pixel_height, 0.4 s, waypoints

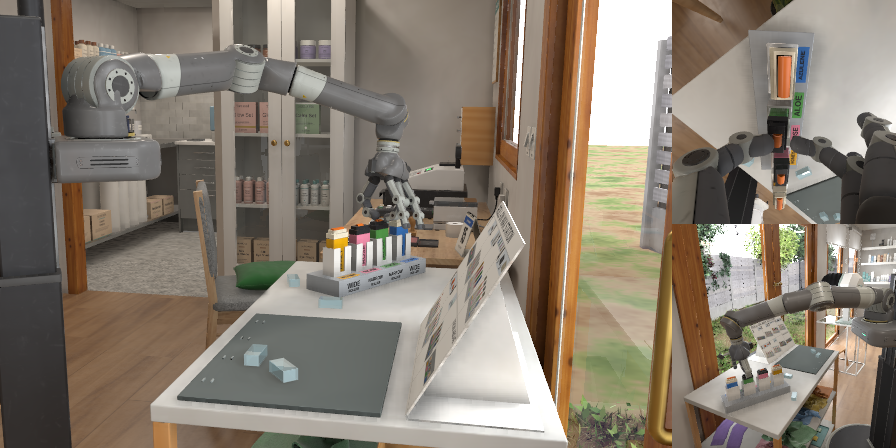R 122 284 1702, -7 99 -14, 72 -5 -69, 18, tips 0 -24 156, 30 102 173, 0 18 159, -30 102 173. Base. Camera 438, 0 17 99, 100 -1 0

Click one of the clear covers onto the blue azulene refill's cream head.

R381215165500500500504t500500502i500522485m500504501r500522485 B500500500
